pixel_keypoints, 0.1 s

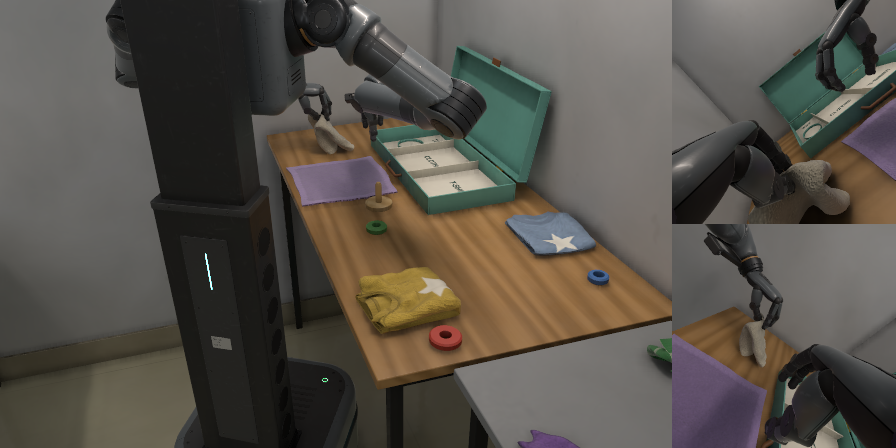R 95 -256 1693, 4 78 63, -12 -62 77, 51, tips 17 13 123, 27 80 125, 6 81 124, -16 81 121. L -37 -320 1866, 45 75 50, -87 48 6, 3, tips 15 -33 124, 24 -53 126, 6 -54 127, -13 -48 121. Base. Camera 725, -5 -87 -48

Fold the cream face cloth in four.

R534297500536369498532347502t500500500i500500500m500500500r500500500 L463292500479344500483341500t508459480i498524487m500518490r500501500 B500500500
